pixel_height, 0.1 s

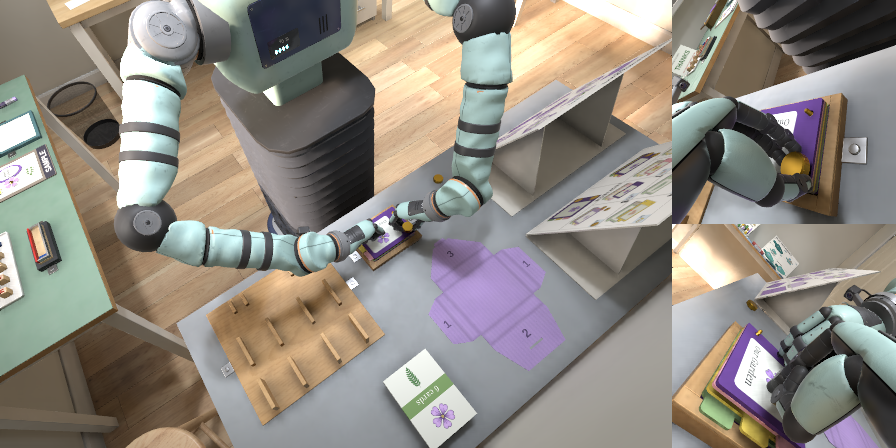R 18 787 411, 37 91 21, 79 -42 45, 0, tips 18 37 68, 14 43 105, 5 37 63. L 97 782 437, 0 100 0, 98 0 -19, 17, tips 13 -23 105, 21 -53 105, 5 -53 105. Base. Camera 819, -8 86 50, 100 9 0

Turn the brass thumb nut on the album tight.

R373237030500500500500t500501500i500503500m500500500 L407224038500533500497t501500500i500499500m500499500 B500500500
